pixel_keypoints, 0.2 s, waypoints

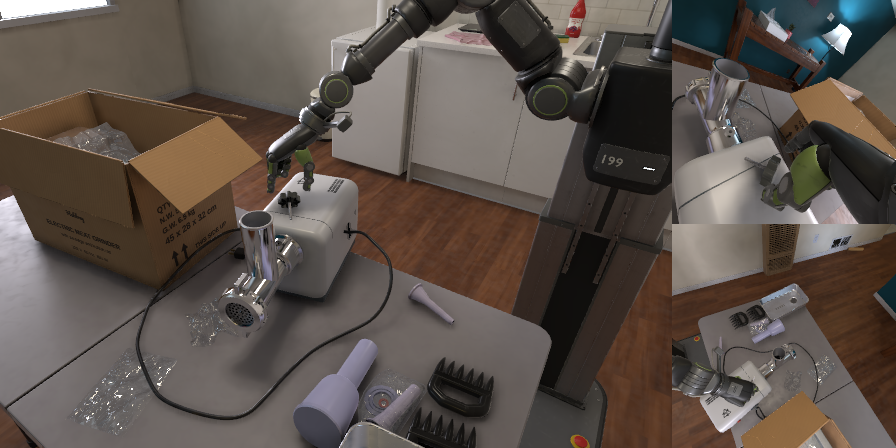R -98 -78 902, 3 88 47, -99 11 -13, 39, tips 17 13 113, 17 86 112, 6 50 70, -12 46 63, -26 44 58. Camera 681, 0 -83 -56

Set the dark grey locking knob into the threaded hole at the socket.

R446353529467440503435444501t500499500i500500500m500500500r500500500l500500500
